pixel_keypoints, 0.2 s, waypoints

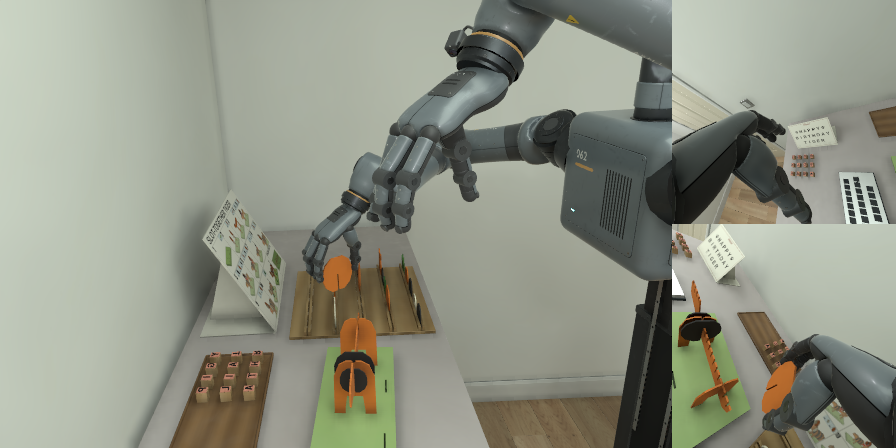R 0 97 1123, 3 93 36, -88 20 -43, 72, tips 16 3 124, 28 91 124, 6 90 125, -16 85 121. L 96 -24 549, 5 94 34, 85 -21 47, 96, tips 17 13 122, 29 -106 123, 6 -107 125, -18 -107 121. Base. Camera 701, -4 -94 -34

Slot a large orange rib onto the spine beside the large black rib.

R497498466515574460481583475t501503501i500497501m500500500r500500500 L592288500631449500546481500
